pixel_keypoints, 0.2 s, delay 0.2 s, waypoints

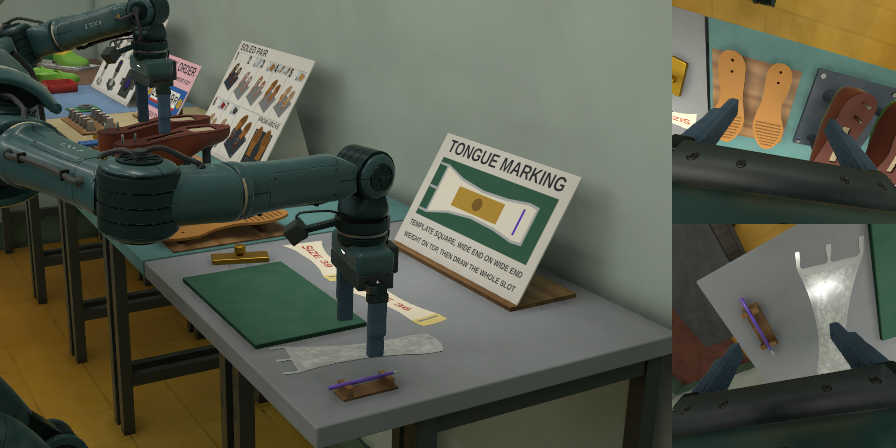R 30 135 1272, -2 96 29, -30 -28 91, 110. L -346 -195 1864, -1 95 30, -49 -27 83, 110. Base. Camera 582, 1 -95 -30

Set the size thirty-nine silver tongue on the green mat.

R525523500539683500506627500 L315251500 B520550495
